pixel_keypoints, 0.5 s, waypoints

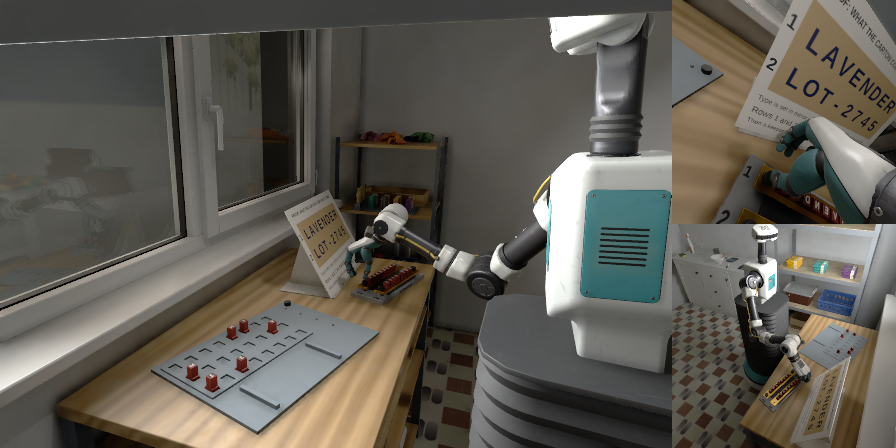R 72 157 1328, -1 97 24, -81 -15 57, 28, tips 15 25 125, 24 68 126, 6 68 125, -10 39 64, -22 41 57. Base. Camera 544, 2 -97 -25

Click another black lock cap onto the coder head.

R523528503527585505516580501t500500500i500500500m500501500r500500502l501499502 B500500500
